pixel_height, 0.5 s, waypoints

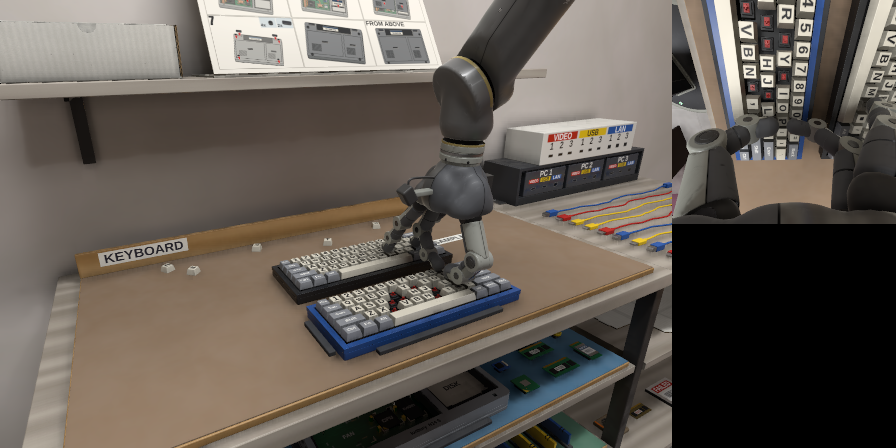R 162 304 602, -6 100 3, -45 -5 89, 9, tips 0 -19 158, 30 111 167, 0 14 161, -30 111 167. Base. Camera 352, -1 35 94, 100 2 0

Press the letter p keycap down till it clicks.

R442268053503499499531t500484502i500511491m500518500r500511492 B500500500
